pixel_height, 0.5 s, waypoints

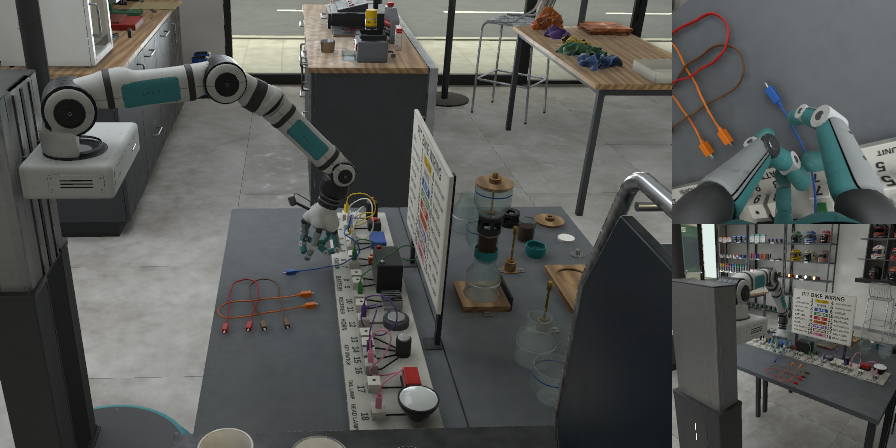R -59 960 1789, -34 94 -10, 90 35 26, 38, tips 0 28 100, 19 -6 146, 16 21 108, -16 21 108, -19 -6 146. Base. Camera 1022, 1 44 90, 100 -2 0

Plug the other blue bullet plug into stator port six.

R299259041496498512500i500500500m500500500r500501501l500500500 B500500500
